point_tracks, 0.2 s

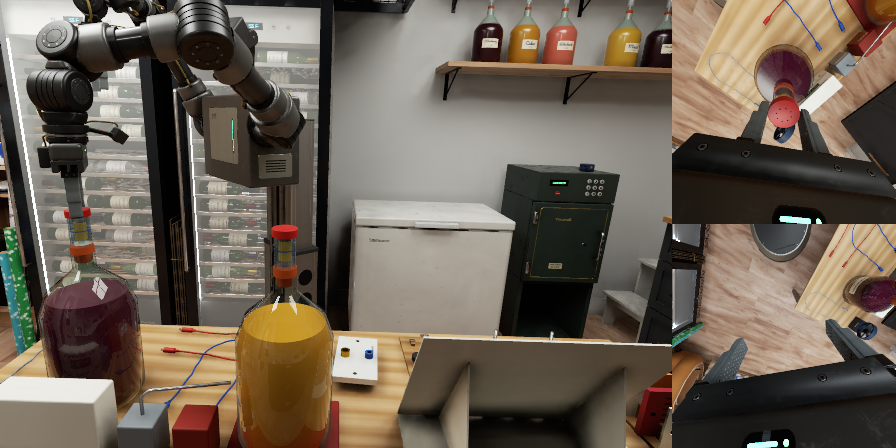R -651 -380 1087, -3 97 25, 62 21 -76, 110. L -485 -30 739, -3 97 25, 47 23 -85, 41. Base. Camera 572, 3 -97 -25
0: (93.7, 37.9, 1.057)
1: (95.2, 86.2, 1.136)
2: (103.1, 83.8, 1.038)
10: (67.2, 141.7, 0.709)
11: (74.6, 210.4, 0.713)
12: (77.4, 203.8, 0.765)
base: (0.000, 0.000, 0.000)

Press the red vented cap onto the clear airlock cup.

0: (93.7, 37.8, 1.057)
1: (95.2, 86.1, 1.135)
2: (103.1, 83.8, 1.037)
10: (67.2, 141.4, 0.709)
11: (74.7, 209.5, 0.717)
12: (77.1, 204.1, 0.760)
